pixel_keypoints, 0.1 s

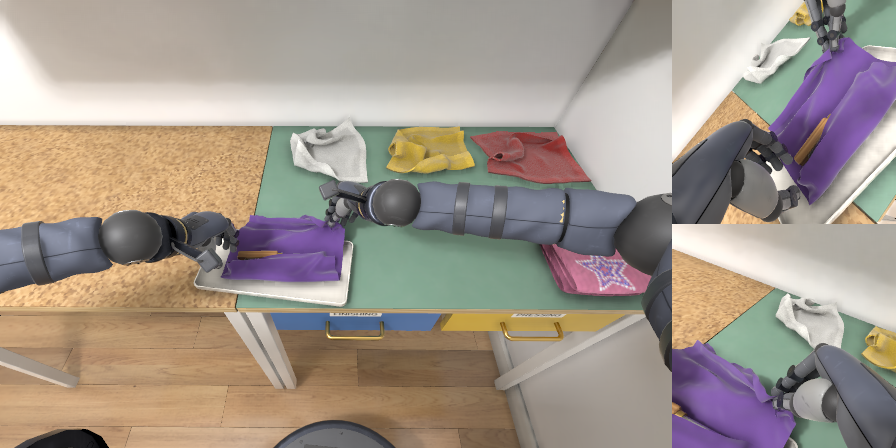R -9 -9 690, -41 56 72, -8 -81 59, 0, tips 14 44 125, 22 54 127, 4 53 127, -13 47 122, -27 49 109. L -222 60 645, -1 59 80, -37 75 -56, 26, tips 14 -26 124, 21 -67 126, 4 -67 125, -12 -68 121, -28 -70 110. Base. Head 5 52. Camera 1402, 0 -62 -79

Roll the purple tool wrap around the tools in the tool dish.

R521437501t504525490i498483493m501492496r500500500l500500500 L369490506384558506392532502i500500500m500500500r500500500l500500500 B500500500
